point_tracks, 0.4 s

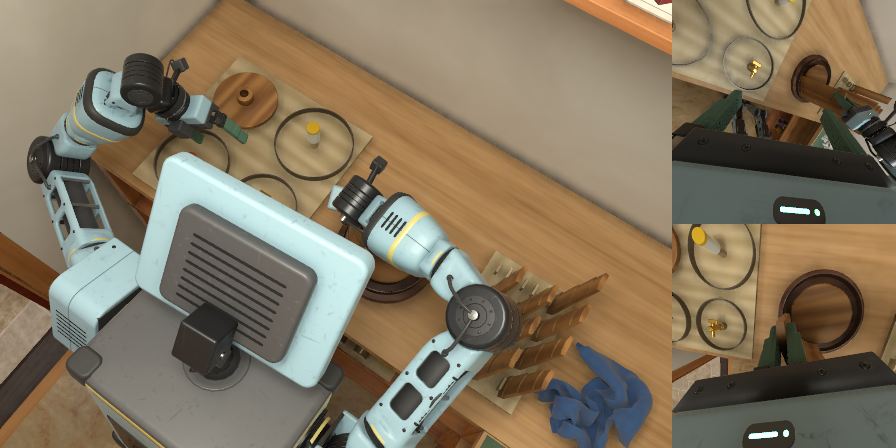R 46 -36 1296, 3 3 100, 96 26 -4, 10. L -234 -174 1226, 49 35 80, 84 7 -54, 110. Base. Camera 2292, 0 -37 -93
0: (356.9, 202.8, 1.177)
1: (350.1, 204.4, 1.297)
2: (363.6, 208.0, 1.296)
10: (176.7, 105.6, 1.130)
11: (242.6, 135.8, 1.191)
12: (195.0, 136.1, 1.261)
base: (0.000, 0.000, 0.000)

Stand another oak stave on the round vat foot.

0: (356.9, 202.8, 1.176)
1: (344.2, 202.9, 1.297)
2: (369.6, 209.7, 1.295)
10: (176.7, 105.6, 1.131)
11: (242.6, 135.9, 1.191)
12: (195.1, 136.1, 1.262)
